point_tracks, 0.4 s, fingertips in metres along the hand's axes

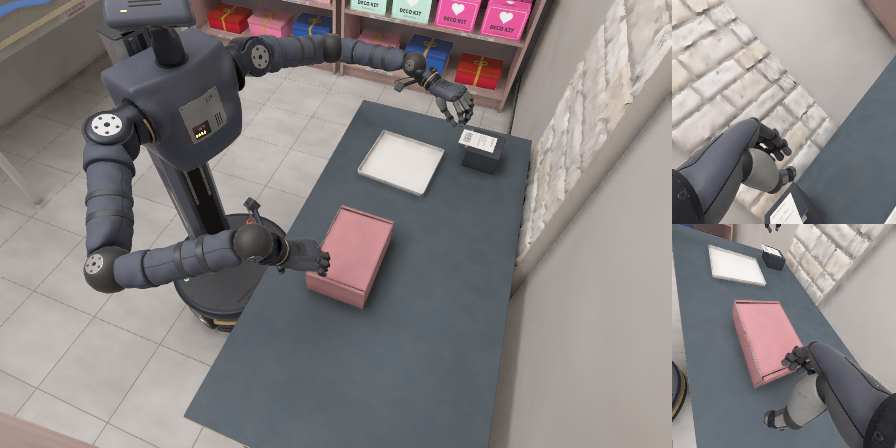R -86 98 963, -12 51 85, 94 -22 26, 72, tips 15 3 124, 21 90 126, 4 91 125, -13 91 122, -28 92 108. L 368 -307 1225, 44 81 40, -50 -15 85, 16, tips 15 -32 124, 21 -62 125, 4 -62 125, -13 -63 122, -28 -65 109. Base. Camera 987, 1 -60 -80
0: (301.5, 240.5, 0.860)
1: (280.1, 269.2, 0.950)
2: (317.4, 259.6, 0.975)
3 thumb: (0.015, 0.003, 0.124)
4 index: (0.021, 0.090, 0.126)
5 middle: (0.004, 0.091, 0.125)
6 ring: (-0.013, 0.091, 0.122)
7 little: (-0.028, 0.092, 0.108)
10: (443.4, 84.0, 1.177)
11: (452.3, 121.8, 1.240)
12: (461.2, 121.0, 1.210)
13 thumb: (0.015, -0.032, 0.124)
14 index: (0.021, -0.062, 0.125)
15 middle: (0.004, -0.062, 0.125)
16 ring: (-0.013, -0.063, 0.122)
17 little: (-0.028, -0.065, 0.109)
base: (0.000, 0.000, 0.000)

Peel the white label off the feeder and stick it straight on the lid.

0: (301.5, 240.4, 0.860)
1: (280.0, 269.1, 0.950)
2: (317.5, 259.4, 0.975)
5 middle: (0.004, 0.091, 0.126)
10: (442.9, 80.1, 1.222)
11: (451.2, 116.2, 1.289)
12: (460.9, 114.8, 1.260)
13 thumb: (0.015, -0.031, 0.124)
